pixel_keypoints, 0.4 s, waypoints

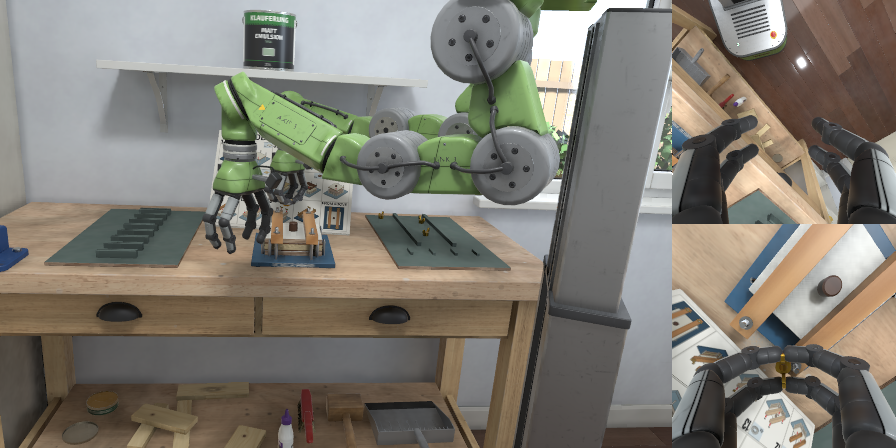R -135 -54 1427, -6 96 27, -63 17 -76, 0, tips 19 -8 129, 18 7 130, -18 7 130, -18 -8 130. L -179 28 976, -6 96 28, -56 20 -81, 60, tips 18 38 147, 18 -38 147, -18 -38 146, -18 38 146. Base. Camera 1323, 6 -96 -27

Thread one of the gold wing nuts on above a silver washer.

R448404500t500516488i500473476m500473477r500528477 L404426500387529498419514502i500500500m500500500r500500500 B500500500
